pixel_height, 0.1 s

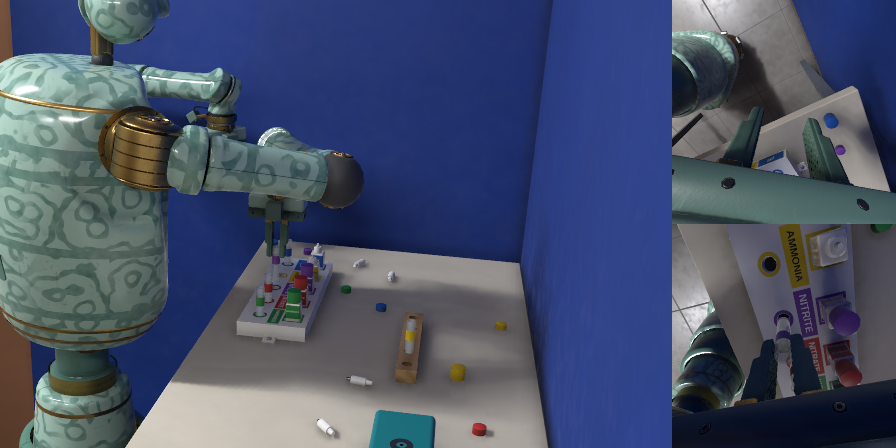R -89 622 1706, -1 100 0, 99 1 -15, 15. L -236 555 1979, 0 100 1, 74 0 67, 40. Base. Camera 731, 2 31 95, 100 -5 0

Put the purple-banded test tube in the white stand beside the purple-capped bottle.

R275250108500500500485 L220179176 B500500500
